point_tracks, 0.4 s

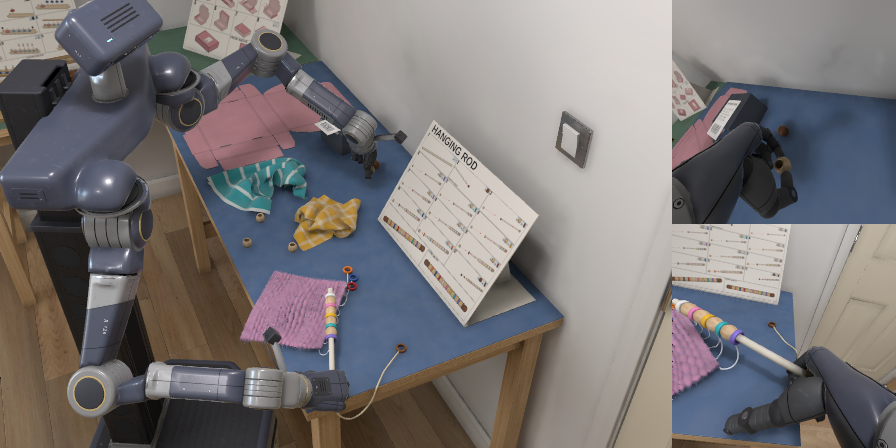R -15 338 1438, 1 42 91, 98 -18 7, 36, tips 60 -13 115, 21 42 62, 5 33 87, -10 37 59, -15 24 69. L 94 -140 1970, 3 80 60, -12 60 -79, 9, tips 17 -29 107, 18 -63 108, 6 -44 65, -10 -41 58, -21 -40 53. Base. Camera 1953, -2 -78 -63
0: (326.0, 377.2, 1.328)
1: (314.0, 392.9, 1.436)
2: (341.1, 387.6, 1.439)
3: (0.060, -0.013, 0.115)
4: (0.021, 0.042, 0.062)
5: (0.005, 0.033, 0.087)
6: (-0.010, 0.037, 0.059)
7: (-0.015, 0.024, 0.069)
10: (368.7, 134.7, 1.898)
11: (368.4, 175.4, 1.959)
12: (369.3, 169.6, 1.982)
13: (0.017, -0.029, 0.107)
14: (0.018, -0.063, 0.108)
15: (0.006, -0.044, 0.065)
16: (-0.010, -0.041, 0.058)
17: (-0.021, -0.040, 0.053)
base: (0.000, 0.000, 0.000)

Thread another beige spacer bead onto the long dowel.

0: (325.9, 377.3, 1.328)
1: (314.0, 392.8, 1.436)
2: (341.0, 387.5, 1.440)
3: (0.060, -0.013, 0.116)
5: (0.005, 0.033, 0.088)
6: (-0.011, 0.040, 0.057)
7: (-0.013, 0.024, 0.068)
10: (373.1, 120.5, 1.866)
11: (373.7, 165.0, 1.906)
12: (374.8, 162.5, 1.924)
13: (0.017, -0.031, 0.105)
14: (0.018, -0.059, 0.106)
16: (-0.011, -0.042, 0.057)
17: (-0.021, -0.041, 0.053)
